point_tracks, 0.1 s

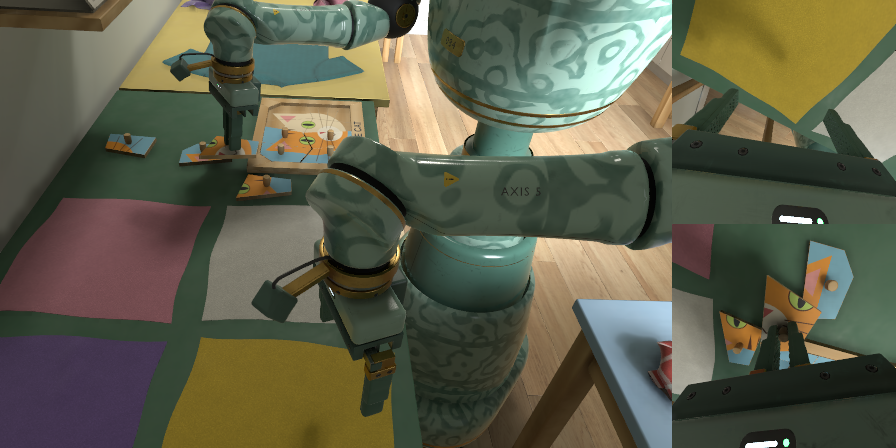R -187 -151 911, -13 78 61, -51 -58 64, 12. L 14 136 526, -4 76 65, -35 -62 71, 110. Base. Camera 1307, 5 -76 -65
0: (232.0, 76.1, 0.838)
1: (234.8, 143.8, 0.901)
2: (228.3, 135.4, 0.921)
10: (356.4, 272.5, 0.448)
11: (327.3, 306.9, 0.572)
12: (373.0, 407.2, 0.480)
base: (0.000, 0.000, 0.000)

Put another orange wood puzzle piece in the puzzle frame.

0: (244.3, 69.2, 0.857)
1: (246.7, 135.4, 0.922)
2: (240.8, 128.6, 0.939)
10: (356.5, 272.5, 0.449)
11: (327.4, 306.9, 0.572)
12: (373.1, 407.2, 0.480)
